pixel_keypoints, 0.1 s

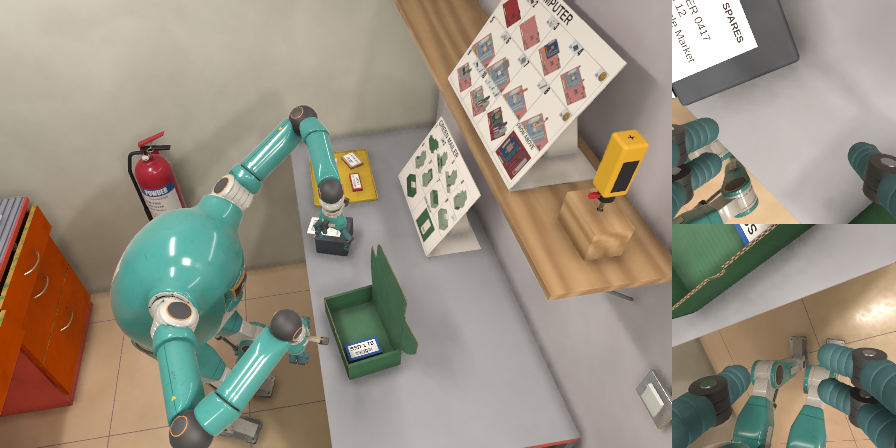R -84 318 1403, 12 39 91, -17 92 -37, 39, tips 0 -29 145, 12 28 146, -12 28 147. L -5 50 1689, 4 61 79, 81 45 -38, 76, tips 0 47 145, 12 -46 147, -12 -45 147. Base. Camera 1404, -5 -68 -73

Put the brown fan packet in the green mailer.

R459664500470658501466695499t500499500i500500500m500500500 L498466527513509528485492525t500500500i500500500m500500500 B500500500
